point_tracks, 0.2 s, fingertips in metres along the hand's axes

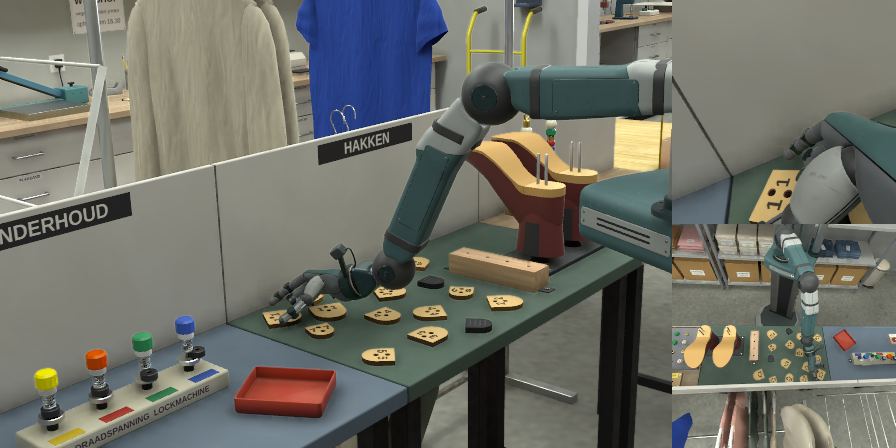R -103 157 1697, -81 58 -6, -26 -26 93, 55, tips 15 -1 124, 15 94 125, 6 43 74. Base. Camera 1440, -4 -96 -28
0: (331.8, 269.9, 1.705)
1: (283.1, 315.0, 1.662)
2: (275.0, 301.0, 1.732)
3 thumb: (0.015, -0.001, 0.124)
4 index: (0.015, 0.094, 0.125)
5 middle: (0.006, 0.043, 0.074)
base: (0.000, 0.000, 0.000)

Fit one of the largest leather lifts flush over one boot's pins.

0: (332.0, 270.2, 1.705)
1: (282.8, 314.6, 1.662)
2: (274.8, 300.6, 1.732)
3 thumb: (0.015, -0.002, 0.124)
